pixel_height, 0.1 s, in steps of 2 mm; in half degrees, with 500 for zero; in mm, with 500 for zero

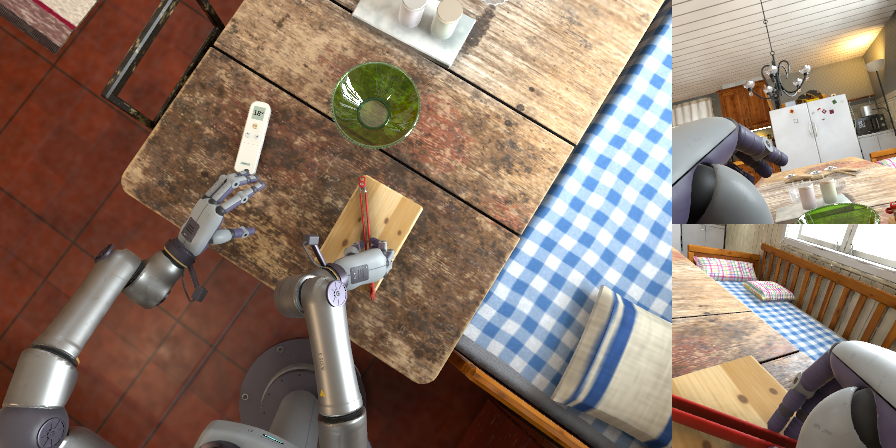R 57 928 37, 8 93 37, 100 -9 2, 12, tips 17 38 136, 24 65 137, 6 66 136, -13 67 133. L -187 846 110, 68 63 37, -23 66 -71, 106, tips 17 13 136, 28 -115 137, 5 -116 138, -18 -116 134. Camera 1847, -1 100 9, 100 1 0

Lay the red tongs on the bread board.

R367244459500500500504t500496500i500505500m500504500r500505500 L251207500500500500499t501500500m500500500
